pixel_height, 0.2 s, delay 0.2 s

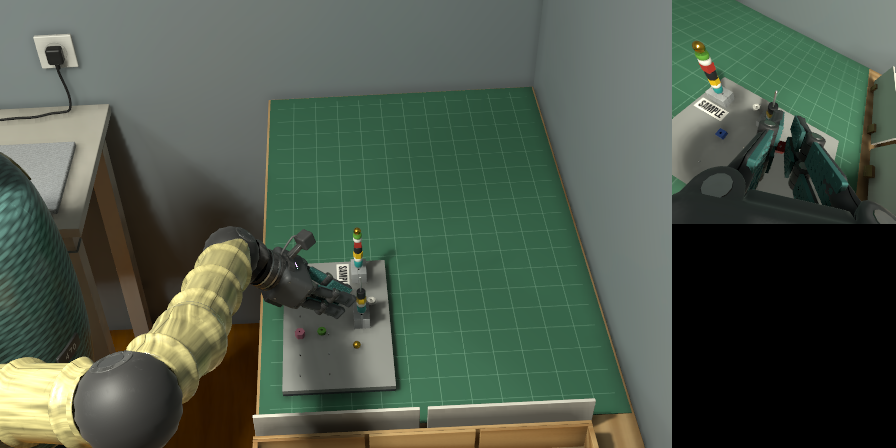R -49 1208 1131, 69 70 21, 29 0 -96, 12. Camera 1315, -3 67 74, 100 4 0

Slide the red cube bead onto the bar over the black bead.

R345263154500528500496
